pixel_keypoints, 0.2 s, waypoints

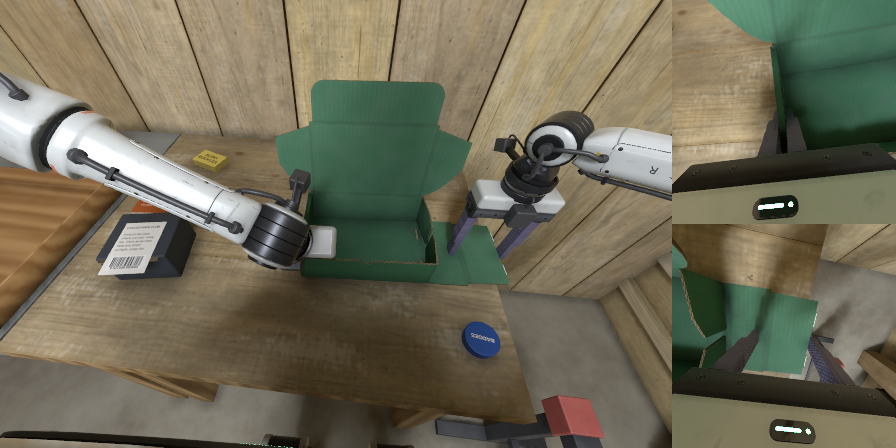R 292 52 567, -3 65 76, 100 7 -2, 91. L -60 44 568, 3 12 99, 100 4 -4, 9. Base. Camera 479, 0 -65 -76

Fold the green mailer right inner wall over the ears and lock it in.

R667471485610529484661535489 L460529521475535516465534515 B500500501
